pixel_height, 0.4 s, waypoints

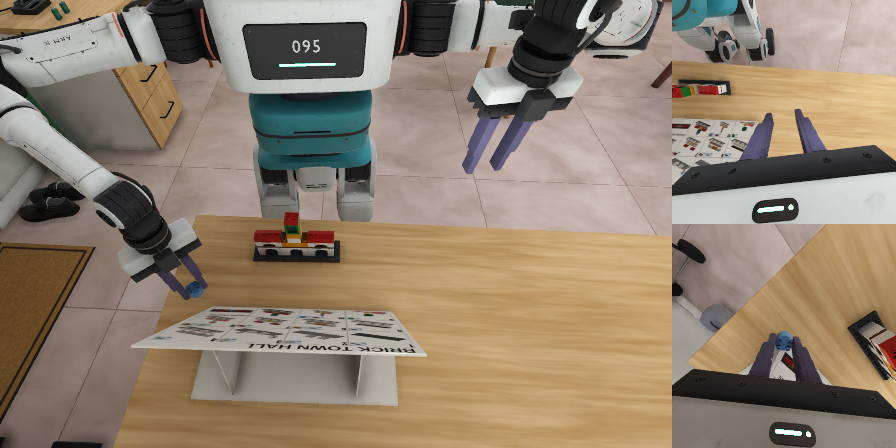R -309 663 278, 10 99 -13, 78 0 63, 30. L 260 402 402, 0 100 0, 99 0 16, 41. Base. Camera 741, 1 83 56, 100 -1 0

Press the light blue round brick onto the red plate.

R231246154501451500470 L482162339500500500500 B500500500
